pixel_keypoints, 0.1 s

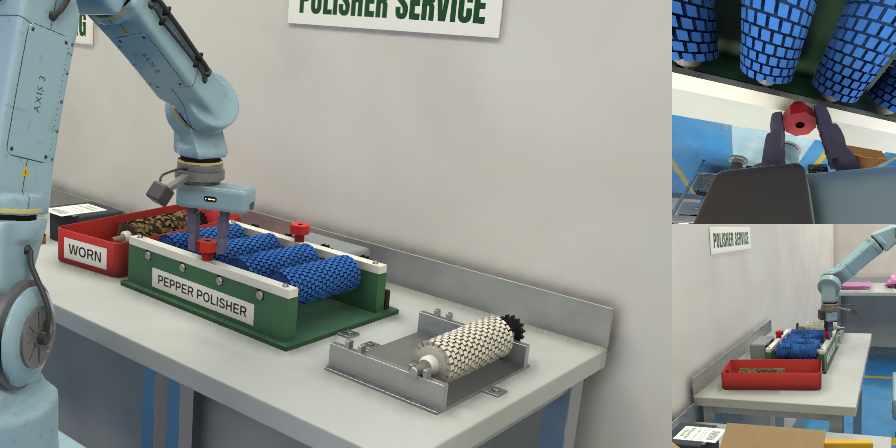R -197 26 1214, -7 97 23, 97 12 -20, 30. Camera 404, 7 -97 -22

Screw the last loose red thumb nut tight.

R368400504359521505369525503
